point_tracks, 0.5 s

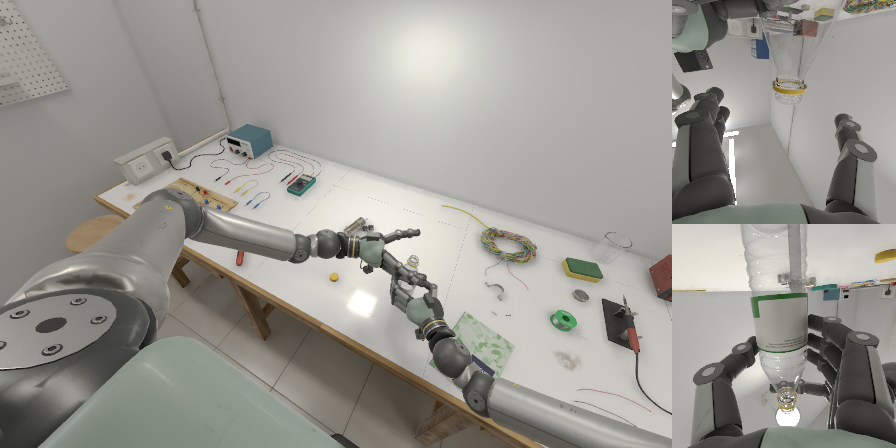R 205 164 758, -18 -52 83, -98 13 -13, 49, tips 0 -35 144, 23 31 146, 0 31 146, -23 30 146. L 206 74 674, 99 9 -8, 12 -70 70, 126, tips 0 72 146, 23 -74 147, 0 -72 147, -23 -102 129. Camera 768, 0 -71 -71
0: (425.9, 313.9, 0.658)
1: (417.6, 278.2, 0.762)
2: (395.0, 282.1, 0.753)
3: (0.000, -0.035, 0.144)
4: (0.023, 0.031, 0.146)
5: (0.000, 0.031, 0.146)
6: (-0.023, 0.030, 0.146)
10: (368.5, 247.4, 0.683)
11: (413.1, 231.2, 0.725)
12: (418.5, 276.2, 0.623)
13: (0.000, 0.072, 0.146)
14: (0.023, -0.074, 0.147)
15: (0.000, -0.072, 0.147)
16: (-0.023, -0.102, 0.129)

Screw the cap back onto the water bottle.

0: (425.9, 314.8, 0.659)
1: (415.2, 279.6, 0.763)
2: (397.4, 282.7, 0.756)
3: (0.000, -0.003, 0.134)
4: (0.023, 0.014, 0.141)
5: (0.000, 0.011, 0.140)
6: (-0.023, 0.015, 0.143)
10: (352.2, 239.8, 0.673)
11: (397.6, 229.6, 0.714)
12: (401.1, 264.2, 0.624)
13: (0.000, 0.060, 0.145)
14: (0.023, -0.058, 0.147)
15: (0.000, -0.057, 0.147)
